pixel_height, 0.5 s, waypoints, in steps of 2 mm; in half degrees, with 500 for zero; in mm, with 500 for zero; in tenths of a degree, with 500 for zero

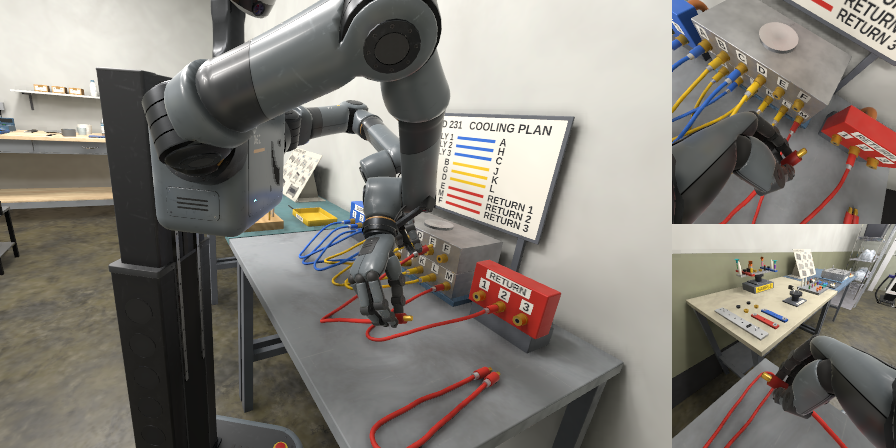R 120 300 475, 41 86 -29, -68 8 -73, 9, tips 18 36 122, 25 62 125, 6 61 124, -14 42 56. L 225 287 755, 42 66 -62, -22 -59 -77, 9, tips 16 -35 122, 25 -61 124, 6 -59 124, -13 -42 57. Base. Camera 1279, 2 30 95, 100 -8 0

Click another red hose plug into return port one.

R420311491504458494491t504528486i499483493m500485493r500501500 L416246496497471489491t504472487i499517493m500515493r500500500 B500500500
